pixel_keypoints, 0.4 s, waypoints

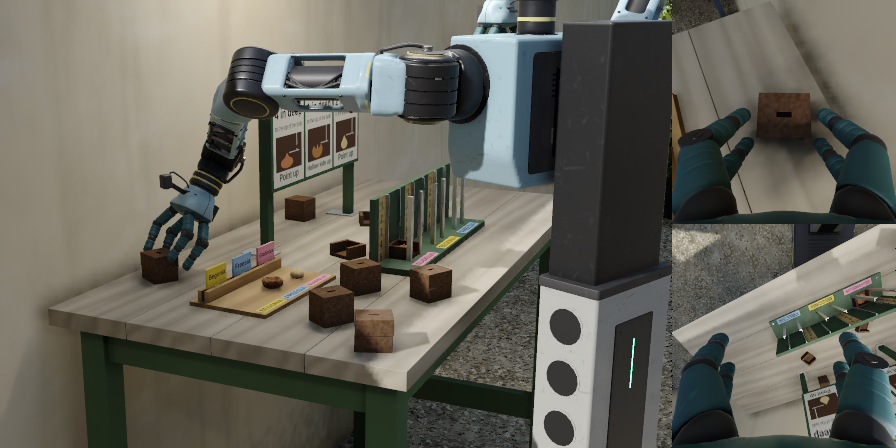R 336 -333 1920, 0 97 23, -75 15 -64, 112, tips 19 -66 131, 19 66 131, -19 66 131, -19 -66 131. L -309 55 1694, -44 88 -17, -64 -18 74, 69, tips 19 43 131, 19 -43 131, -19 -43 131, -19 43 131. Base. Camera 498, 0 -97 -24

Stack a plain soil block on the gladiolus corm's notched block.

R661175500678260500638264500 L363463501322541500345554502t500500500i500500499m500500500r500501500
